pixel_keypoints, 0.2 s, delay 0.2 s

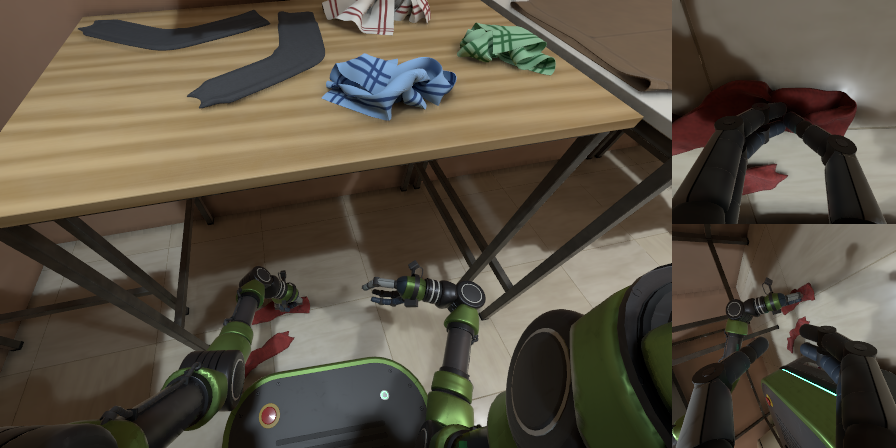R 101 187 801, -80 18 57, 56 58 59, 34, tips 0 -26 145, 12 25 147, -12 25 147. L -169 297 1047, 0 58 82, 100 -7 5, 0, tips 0 8 144, 12 -6 146, -12 -5 146. Base. Head -9 54. Camera 1043, 0 -58 -81

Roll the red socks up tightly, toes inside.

R576595500529592497541606503t500500500i500500500m500500500 L450602502460620502450621502t500509501i500490501m500489501 B500500500 E500500
